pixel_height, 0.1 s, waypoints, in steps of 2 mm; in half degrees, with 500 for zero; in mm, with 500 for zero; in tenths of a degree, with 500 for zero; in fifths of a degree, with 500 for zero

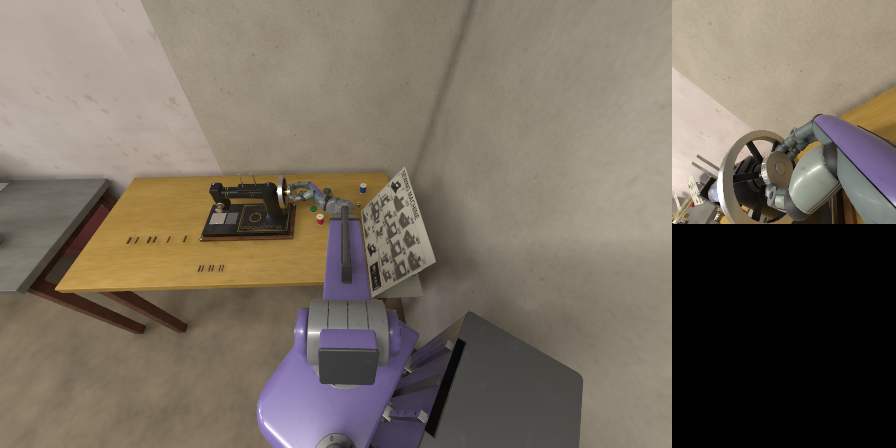R -176 679 691, -100 7 -5, -4 6 100, 38, tips 14 21 121, 25 74 123, 7 74 122, -8 31 75, -17 31 66. Base. Head -55 52. Camera 1670, 0 79 61, 100 0 0

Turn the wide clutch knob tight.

R291191495412500496486t504525493i497485498m499487497r500499495l501500494 B500500500 E502500
